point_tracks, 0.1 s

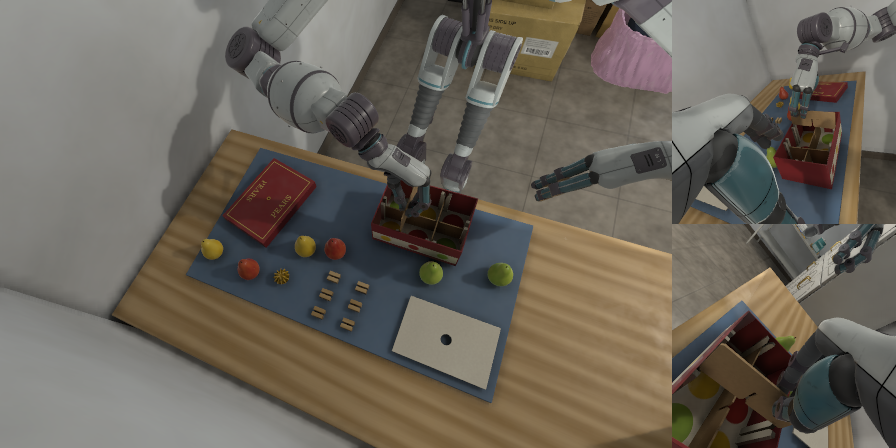R 169 -46 898, 10 69 72, 91 23 -35, 0, tips 22 50 153, 29 68 154, 6 68 154. L 469 -84 746, -11 18 98, 97 -18 14, 119, tips 21 14 152, 30 -130 154, 6 -130 154. Base. Camera 965, -13 -43 -89
0: (407.8, 163.4, 0.812)
1: (401.8, 203.0, 0.902)
2: (410.0, 204.8, 0.895)
3: (0.022, 0.050, 0.153)
4: (0.029, 0.068, 0.154)
5: (0.006, 0.068, 0.154)
10: (624.8, 159.4, 0.629)
11: (603.4, 174.8, 0.756)
12: (541.2, 186.6, 0.736)
13: (0.021, 0.014, 0.152)
14: (0.030, -0.130, 0.154)
15: (0.006, -0.130, 0.154)
base: (0.000, 0.000, 0.000)

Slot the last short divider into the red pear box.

0: (406.6, 168.4, 0.817)
1: (401.4, 205.6, 0.910)
2: (409.5, 207.5, 0.903)
3: (0.025, 0.069, 0.146)
4: (0.029, 0.055, 0.150)
5: (0.006, 0.062, 0.151)
10: (624.7, 159.6, 0.629)
11: (603.3, 175.0, 0.756)
12: (541.1, 186.7, 0.736)
13: (0.021, 0.013, 0.152)
